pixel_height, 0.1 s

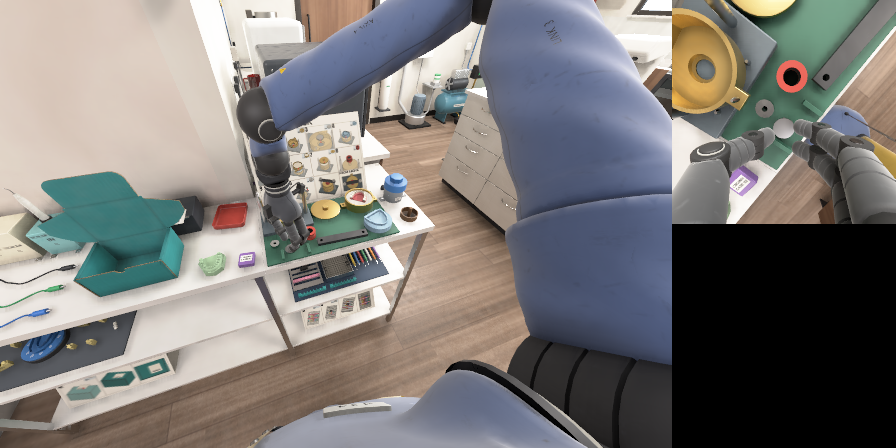R -140 501 440, 0 100 0, 77 0 -64, 23, tips 0 -24 177, 15 22 178, -15 22 178. Camera 558, 0 71 71, 100 0 0

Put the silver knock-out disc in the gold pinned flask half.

R288238056500500500501t500500500i500500500m500500500
